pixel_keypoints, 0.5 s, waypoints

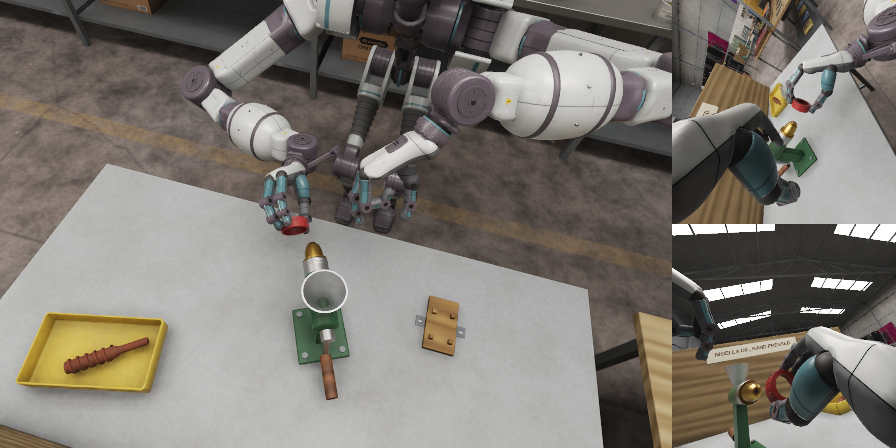R -91 -5 839, 18 93 -33, -54 -18 -82, 49, tips 21 20 153, 30 91 154, 6 89 154. L 90 -19 757, 1 85 52, 99 -10 14, 45, tips 21 -13 153, 21 -103 155, 9 -54 92. Base. Camera 1659, 7 -54 -84

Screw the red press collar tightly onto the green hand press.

R466439519483509480463500506t503532493i499480495m501488496 L549397500563482501528486500t500500500i500499500m500500500 B500500500
